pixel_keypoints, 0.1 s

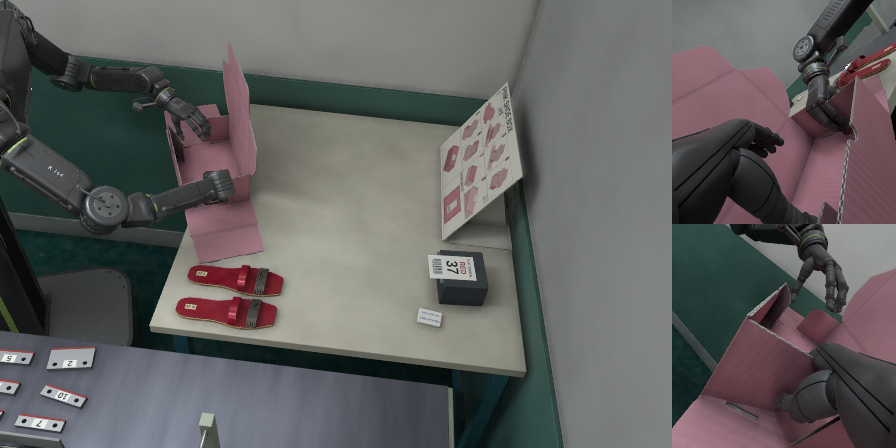R -359 -80 1757, -23 56 80, -16 -83 53, 0, tips 9 39 102, 18 45 106, 3 51 107, -11 39 102, -23 41 92. L -415 -252 1815, 30 81 49, -78 -9 62, 81, tips 15 6 103, 18 -89 104, 3 -89 105, -10 -90 102, -24 -88 86. Base. Camera 2045, 6 -70 -71

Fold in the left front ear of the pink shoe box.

R376417500372463498372451501t510536473i498475486m501483492r500500500l500500500 L339294495346351496372348501t501500500i500500500m500500500r499500501l500500500 B500500500
